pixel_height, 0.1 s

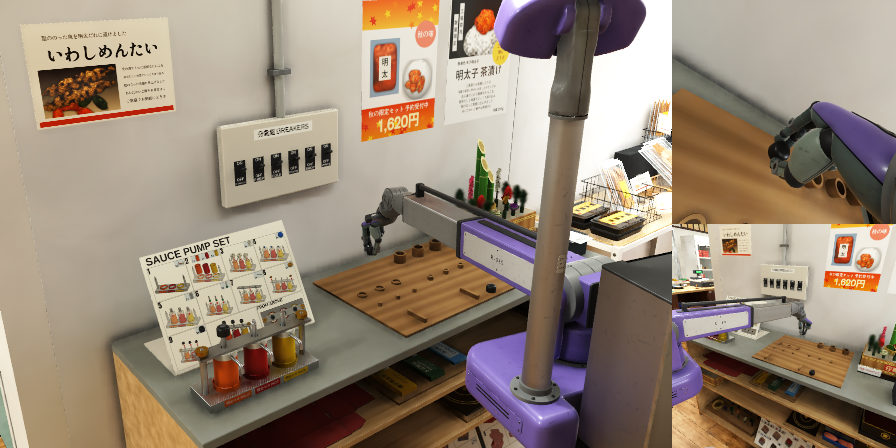R 108 831 1939, 0 100 1, -48 0 88, 21, tips 15 28 122, 24 64 123, 6 65 122, -8 28 65, -17 31 56. Base. Camera 925, 0 36 93, 100 0 0

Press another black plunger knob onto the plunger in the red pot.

R363245124499492500485t504530487i497483495m500485493r500501498l500500500 B500500500
